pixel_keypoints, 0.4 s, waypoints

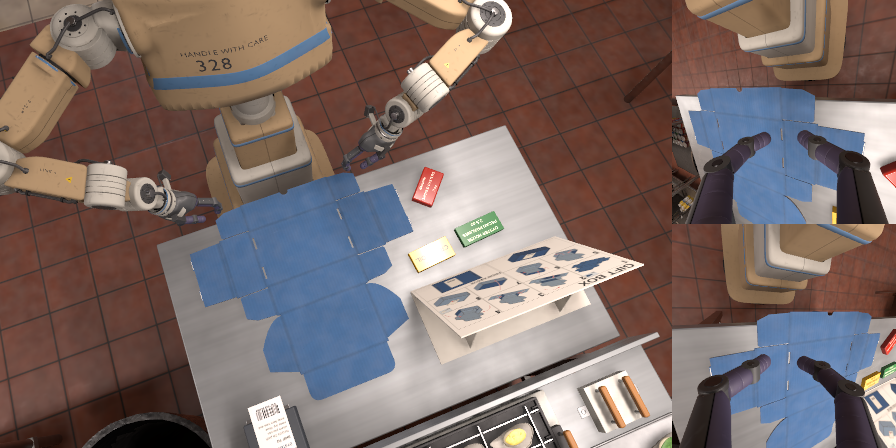R -307 -23 1197, 39 15 91, 86 -43 -29, 30, tips 0 -23 146, 0 23 146. L 51 -146 1245, -41 42 81, 84 -17 51, 30, tips 0 24 146, 0 -23 147. Base. Camera 2081, 1 -32 -95

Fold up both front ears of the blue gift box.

R345482541370500536383489539t500500500i500500500 L540387539524422534511425538t500500500i500500500 B500500500
